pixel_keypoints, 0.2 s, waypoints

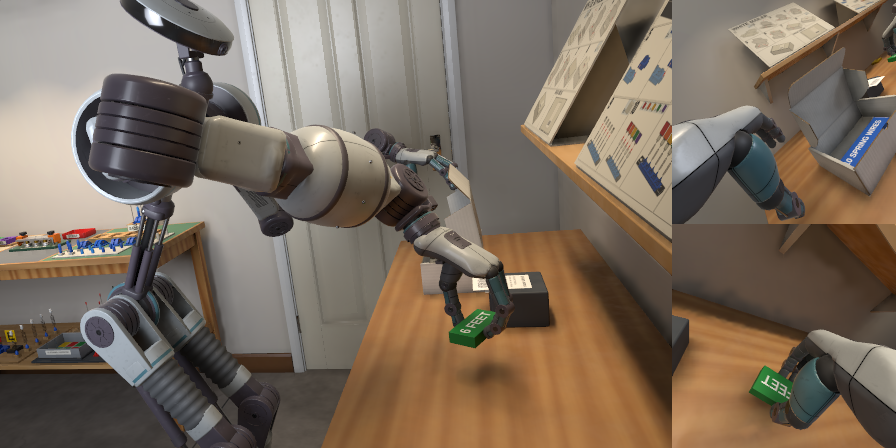R 238 162 918, 16 96 21, 75 3 -67, 43, tips 21 23 153, 30 86 155, 6 86 155. L 299 -95 1619, 45 89 -5, -66 37 66, 99, tips 21 2 153, 30 -117 155, 6 -118 155. Base. Camera 495, -13 -96 -23

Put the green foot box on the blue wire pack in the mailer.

R616506520611604513636608525t501513498i500491498m500496499 L581397500583464502616437498t500500500i500500500m500500500 B500500500
